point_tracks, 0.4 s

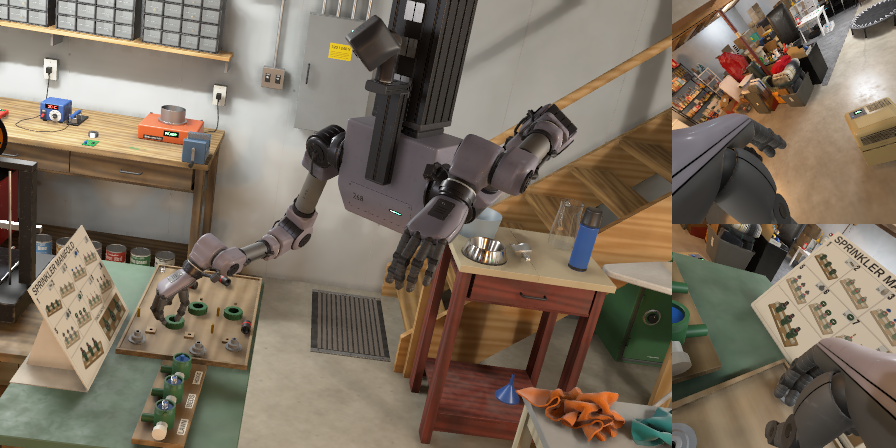R -463 263 2082, -15 92 35, -85 6 -52, 25, tips 15 27 124, 22 67 125, 5 67 125, -11 40 66, -27 37 59. L 136 81 1290, -16 92 36, 62 -19 76, 96, tips 15 12 123, 26 -105 124, 5 -106 125, -16 -106 122, -40 -102 103. Base. Camera 1148, 16 -92 -36
0: (172.7, 278.6, 2.039)
1: (177.2, 316.1, 2.093)
2: (161.6, 318.1, 2.070)
3: (0.015, 0.027, 0.124)
4: (0.022, 0.067, 0.125)
5: (0.005, 0.067, 0.125)
6: (-0.011, 0.040, 0.066)
7: (-0.027, 0.037, 0.059)
10: (427.9, 205.6, 1.248)
11: (431.2, 262.4, 1.334)
12: (394.9, 278.0, 1.246)
13: (0.015, 0.012, 0.123)
14: (0.026, -0.105, 0.124)
15: (0.005, -0.106, 0.125)
16: (-0.016, -0.106, 0.122)
17: (-0.040, -0.102, 0.103)
base: (0.000, 0.000, 0.000)

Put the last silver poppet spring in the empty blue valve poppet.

0: (170.3, 264.0, 2.141)
1: (174.9, 302.0, 2.185)
2: (159.6, 299.7, 2.184)
10: (427.7, 205.5, 1.248)
11: (431.1, 262.3, 1.334)
12: (394.7, 278.0, 1.246)
